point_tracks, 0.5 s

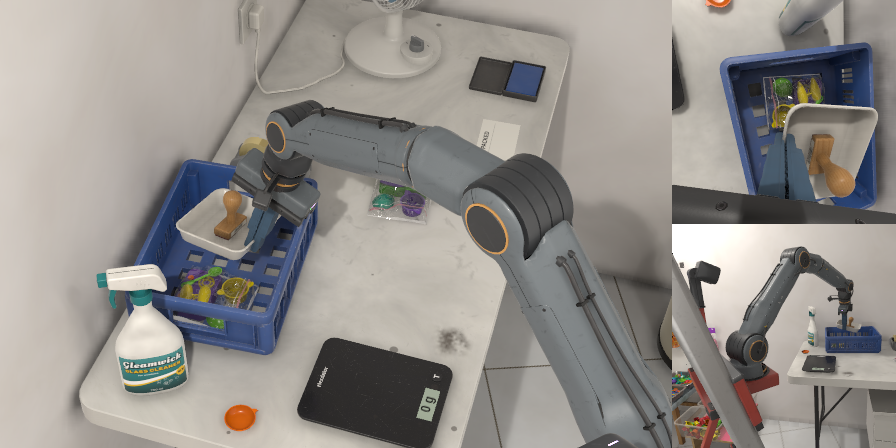R -132 27 1828, -29 60 75, -82 -56 13, 1. Camera 2219, 1 -70 -71
0: (271.9, 194.3, 1.738)
1: (259.0, 243.4, 1.826)
2: (248.7, 236.2, 1.829)

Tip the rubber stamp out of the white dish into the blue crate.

0: (287.5, 193.2, 1.796)
1: (261.5, 253.0, 1.851)
2: (252.1, 245.6, 1.855)
